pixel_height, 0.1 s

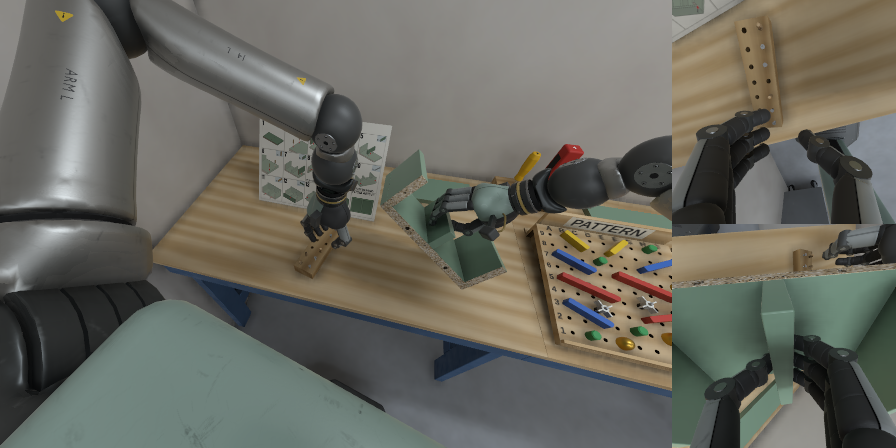R 238 425 365, -58 74 34, -65 -67 35, 11, tips 0 -17 145, 23 12 146, 0 12 147, -23 12 146. L -23 482 356, -9 99 6, 77 11 -63, 32, tips 0 26 145, 23 -24 147, 0 -24 147, -23 -24 146. Base. Camera 637, 0 77 64, 100 0 0

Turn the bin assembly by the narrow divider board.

R437219205491521513489t500534481i500479489m500478489r500478489 L326236155t500500500i500500499m500501500r500500500 B500500500
